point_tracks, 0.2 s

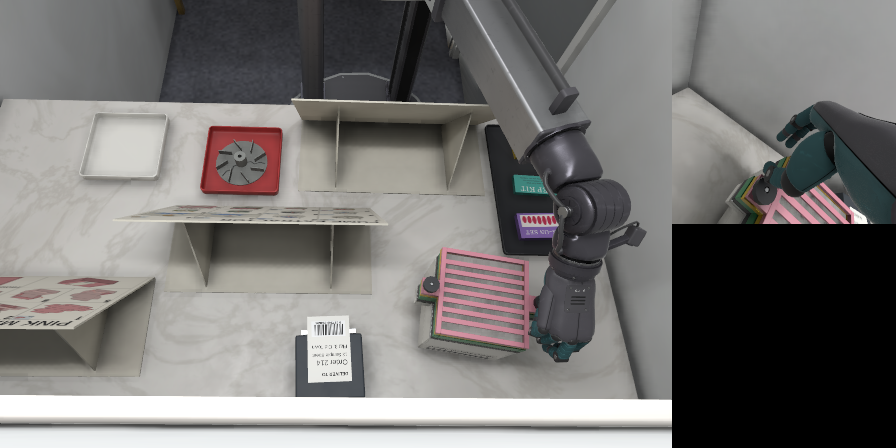R 340 166 718, -3 44 90, 0 90 -44, 34, tips 22 26 121, 24 75 123, 6 75 122, -8 31 78, -18 33 70. Base. Camera 902, 3 -40 -92
0: (589.5, 307.3, 0.610)
1: (545.8, 310.9, 0.730)
2: (552.9, 345.1, 0.706)
3: (0.022, 0.026, 0.121)
4: (0.024, 0.075, 0.123)
5: (0.006, 0.075, 0.122)
6: (-0.008, 0.031, 0.078)
7: (-0.018, 0.033, 0.070)
base: (0.000, 0.000, 0.000)

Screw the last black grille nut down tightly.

0: (580.3, 302.2, 0.613)
1: (538.0, 305.3, 0.734)
2: (545.4, 342.0, 0.709)
3: (0.013, 0.021, 0.122)
